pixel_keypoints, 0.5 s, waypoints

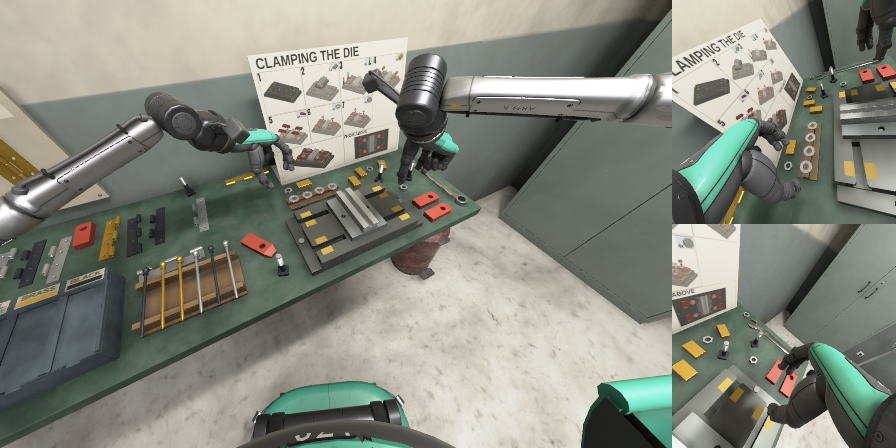R 168 -113 490, -6 58 81, 78 -47 40, 52, tips 15 14 124, 23 80 125, 7 80 125, -10 40 66, -21 39 60. L -132 -114 518, 22 61 76, -48 75 -45, 53, tips 15 -13 124, 24 -81 126, 6 -81 125, -10 -41 66, -21 -39 60. Base. Camera 427, 1 -65 -76

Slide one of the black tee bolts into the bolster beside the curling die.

R608324552576416528598398533t500500500i500500500m500500500r500501498l500500500 L353352493384433525386401519t500500500i500500500m500500500r500500500l500500500 B500500500
